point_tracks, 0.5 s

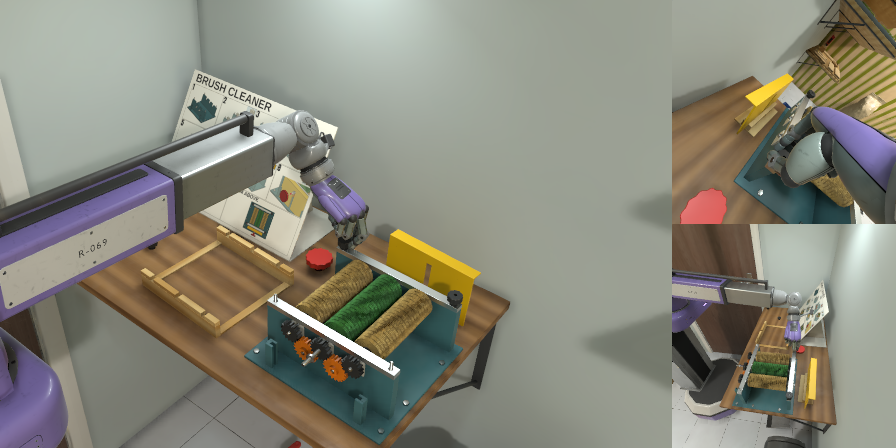R 21 27 1357, -4 81 59, 84 35 -42, 7, tips 27 40 119, 23 58 122, 7 65 123, -8 29 65, -17 31 57. Base. Camera 955, 5 -81 -59
0: (349.0, 184.8, 1.286)
1: (339.9, 234.6, 1.362)
2: (351.7, 239.5, 1.351)
3: (0.027, 0.040, 0.119)
4: (0.023, 0.058, 0.122)
5: (0.007, 0.065, 0.123)
6: (-0.008, 0.029, 0.065)
7: (-0.017, 0.031, 0.057)
base: (0.000, 0.000, 0.000)

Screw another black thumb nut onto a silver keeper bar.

0: (347.5, 185.6, 1.282)
1: (331.2, 232.7, 1.365)
2: (356.8, 243.5, 1.341)
3: (0.012, 0.020, 0.122)
4: (0.024, 0.073, 0.123)
5: (0.006, 0.072, 0.123)
6: (-0.008, 0.031, 0.077)
7: (-0.017, 0.032, 0.067)
